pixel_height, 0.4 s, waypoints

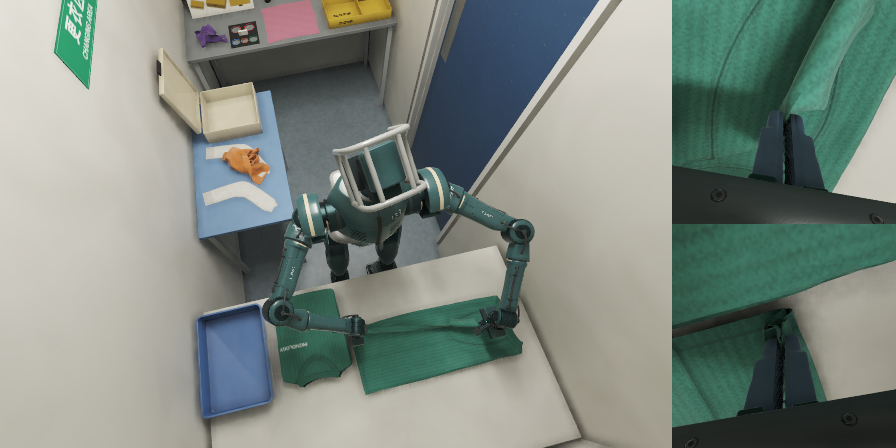R 34 1454 135, 0 100 0, -21 0 98, 4. L 548 1417 162, -1 100 1, -22 -1 98, 4. Base. Camera 1505, -3 92 40, 100 3 0

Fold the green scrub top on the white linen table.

R354333036500500500502 L479328042500500500502 B500500500
